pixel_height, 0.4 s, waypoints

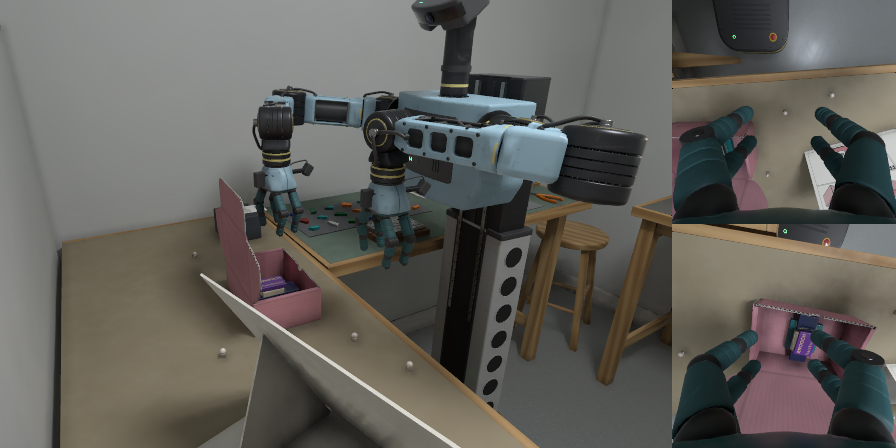R -124 358 900, -1 100 -1, 62 0 -78, 54, tips 19 -35 131, 19 35 131, -19 35 131, -19 -35 131. L 92 341 726, 0 100 0, 43 0 -90, 63, tips 18 40 131, 19 -39 131, -19 -39 131, -19 39 131. Base. Camera 521, 0 37 93, 100 -1 0

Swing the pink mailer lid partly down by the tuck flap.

R279196218501493499501t500500500i500500500m500501500r500499500 L383229222500500500501i500500500m500500500r500501500 B500500500
